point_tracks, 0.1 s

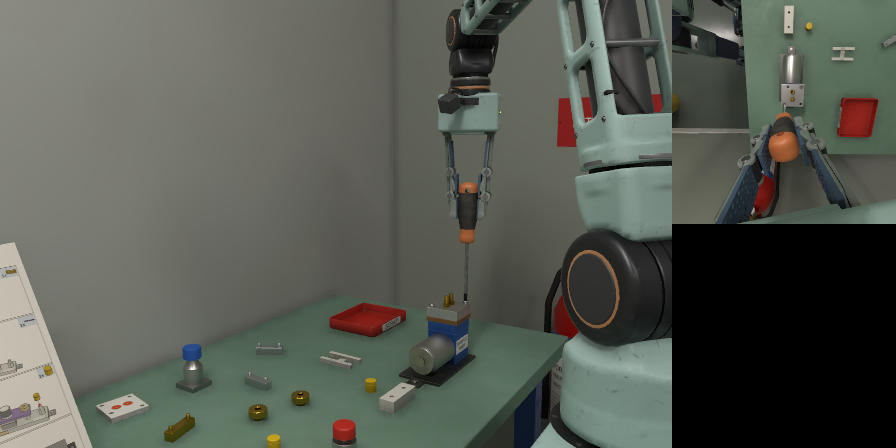R 220 -31 995, 2 99 16, -94 -4 34, 30. Base. Camera 402, -2 -99 -16
0: (468.3, 131.7, 0.976)
1: (482.5, 204.9, 0.987)
2: (451.9, 204.0, 1.004)
base: (0.000, 0.000, 0.000)

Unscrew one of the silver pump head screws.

0: (468.6, 131.4, 0.976)
1: (479.8, 204.5, 0.988)
2: (455.0, 203.8, 1.003)
